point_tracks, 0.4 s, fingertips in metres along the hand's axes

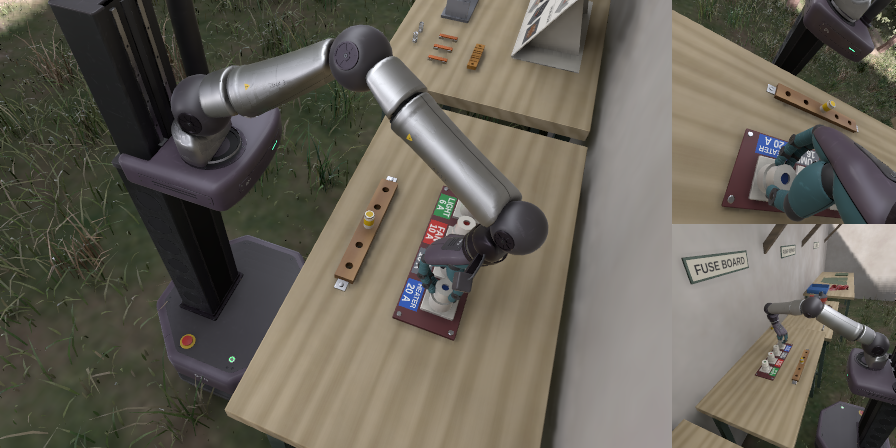R 194 118 893, 15 71 69, -74 -38 56, 26, tips 19 26 124, 24 65 124, 6 70 125, -10 43 56, -22 42 51. Base. Camera 848, 0 -61 -79
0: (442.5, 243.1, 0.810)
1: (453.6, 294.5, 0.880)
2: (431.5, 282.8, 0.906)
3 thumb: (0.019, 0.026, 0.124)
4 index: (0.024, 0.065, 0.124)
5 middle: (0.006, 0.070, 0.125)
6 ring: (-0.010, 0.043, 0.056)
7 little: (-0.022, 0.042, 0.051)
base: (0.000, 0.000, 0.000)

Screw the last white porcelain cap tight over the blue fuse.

0: (443.5, 241.2, 0.811)
1: (456.3, 293.0, 0.879)
2: (431.9, 280.3, 0.908)
3 thumb: (0.019, 0.023, 0.124)
4 index: (0.024, 0.069, 0.124)
5 middle: (0.006, 0.073, 0.125)
6 ring: (-0.010, 0.043, 0.055)
7 little: (-0.021, 0.041, 0.052)
